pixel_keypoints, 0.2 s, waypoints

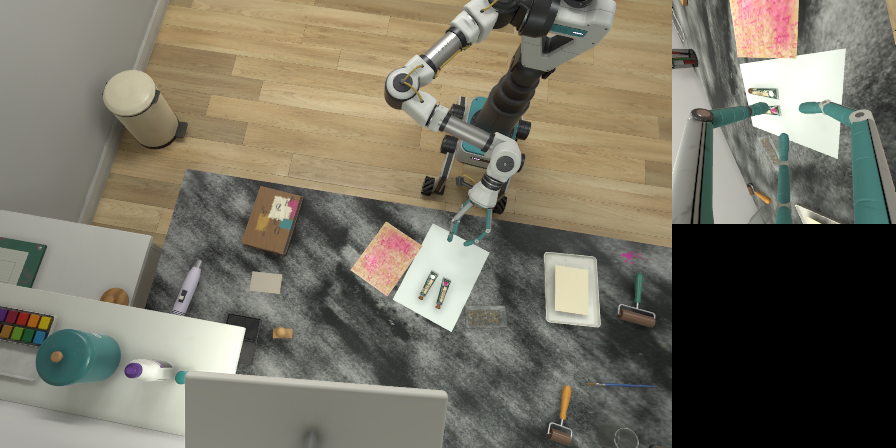R 380 43 1426, -31 76 57, 82 -9 57, 48, tips 0 -31 199, 26 15 199, -26 15 199. Base. Camera 1484, -1 -30 -96

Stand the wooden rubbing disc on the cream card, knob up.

R618471499589514503608514501t500500500i500500500m500500500 B499500500
